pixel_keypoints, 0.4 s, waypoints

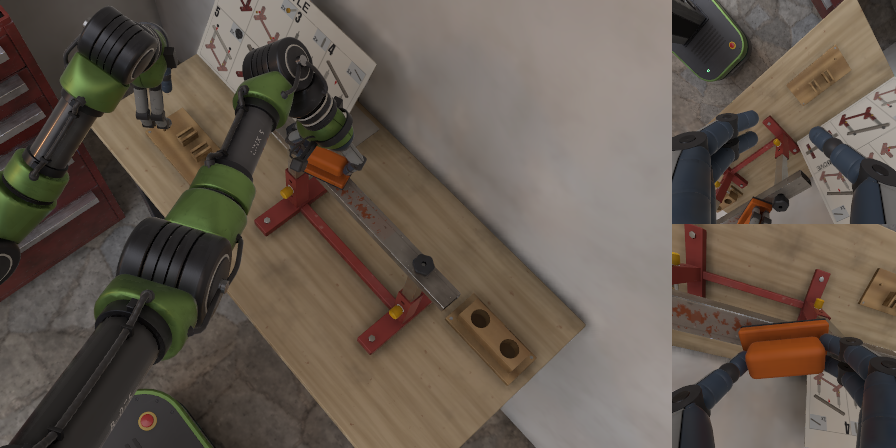R -15 -109 1126, 1 33 94, -89 -43 16, 63, tips 0 -39 145, 12 42 146, -12 42 146. L -281 -197 1088, -4 42 91, 7 -90 42, 49, tips 0 34 145, 12 -33 146, -12 -33 147. Base. Camera 1270, 4 -41 -91

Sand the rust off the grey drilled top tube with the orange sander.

R512392493530452494493426492t500531491i500474495m500473495 L311246499331289500323346499t500500500i500500500m500500500 B500500500
